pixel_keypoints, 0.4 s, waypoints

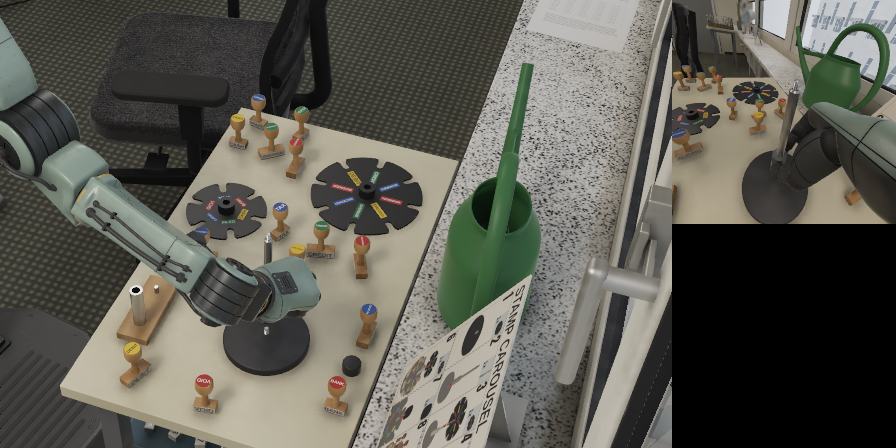R -101 117 1606, -24 39 89, 86 -34 38, 8, tips 20 37 148, 21 75 151, 8 54 76, -14 52 67. Camera 2032, 4 -71 -70

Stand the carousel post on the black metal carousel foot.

R447582501425627501437620499t502514496i503483494m500499501r500500500
